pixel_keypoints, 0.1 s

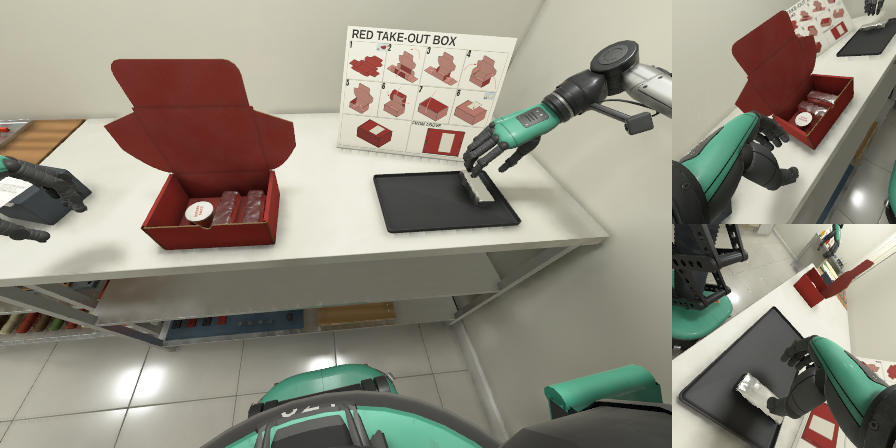R 346 -124 522, -5 52 85, -98 14 -14, 60, tips 15 10 124, 21 84 125, 4 84 125, -13 85 122, -27 87 109. L -416 -8 343, 21 58 79, -39 79 -48, 41, tips 14 -19 125, 21 -75 126, 4 -75 125, -12 -75 122, -28 -76 109. Base. Head -11 46. Camera 429, 2 -61 -79

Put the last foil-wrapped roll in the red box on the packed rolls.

R694351519671416516638424515t500500500i500500500m500500500r500500500l500500500 L115391500202513503238470497t500500500i500500500m500500500r500500500l500500500 B500500500 E499500
